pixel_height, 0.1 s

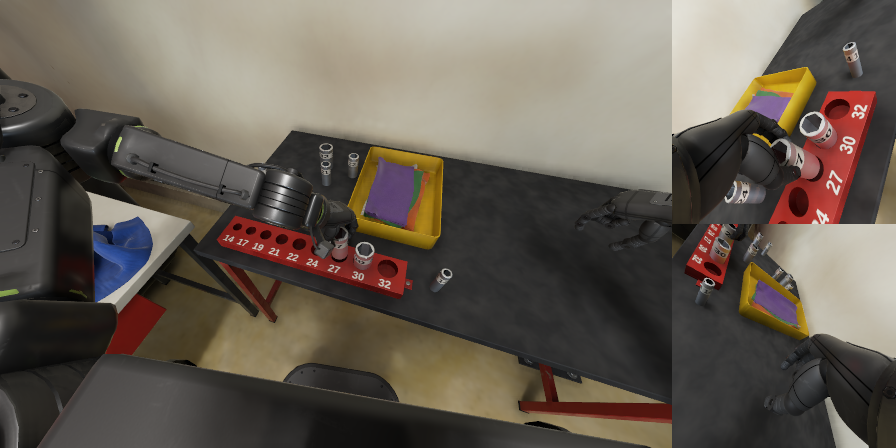R 466 326 229, 11 99 8, -61 0 80, 25, tips 12 13 105, 13 66 105, 5 37 62, -8 34 56, -18 33 50. L 7 401 272, 0 100 0, -74 0 -67, 29, tips 13 -20 104, 20 -61 105, 5 -63 105, -9 -36 47, -18 -35 43. Base. Head 8 52. Camera 503, 0 79 61, 100 0 0

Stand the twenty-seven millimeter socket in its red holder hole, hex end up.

R598234177500500500499t500500500i500500500m500500500r500500499l500500500 L339239098500500500485t503467486i497518495m500518493r500501500l501501501 B500500500 E500500
